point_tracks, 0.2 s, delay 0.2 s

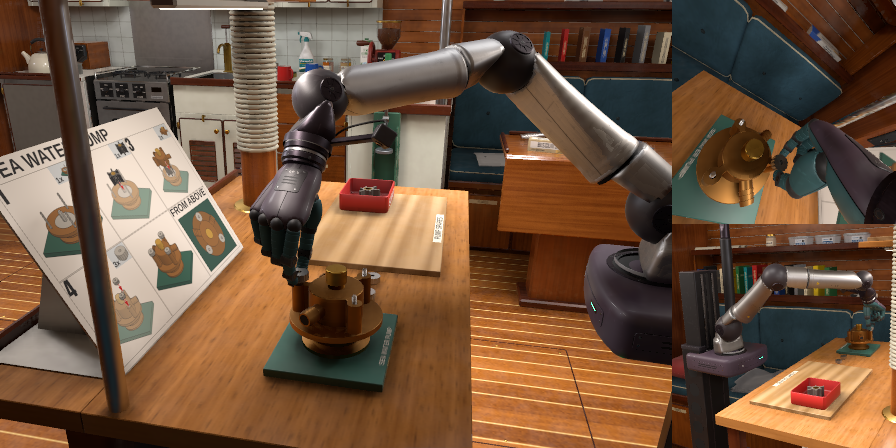R -50 62 735, 0 93 37, -37 34 -87, 9, tips 13 30 124, 15 64 125, 7 43 69, -10 40 61, -21 40 55. Base. Camera 432, 1 -93 -36
0: (294.7, 182.7, 0.691)
1: (301.3, 265.8, 0.748)
2: (292.0, 274.9, 0.723)
3: (0.013, 0.030, 0.124)
4: (0.015, 0.064, 0.125)
5: (0.007, 0.043, 0.069)
6: (-0.010, 0.040, 0.061)
7: (-0.021, 0.040, 0.055)
base: (0.000, 0.000, 0.000)

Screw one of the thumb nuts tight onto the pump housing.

0: (297.0, 182.9, 0.693)
1: (306.3, 269.8, 0.738)
2: (291.4, 271.6, 0.733)
3: (0.018, 0.045, 0.120)
4: (0.017, 0.050, 0.120)
5: (0.007, 0.043, 0.065)
6: (-0.010, 0.041, 0.058)
7: (-0.021, 0.040, 0.053)
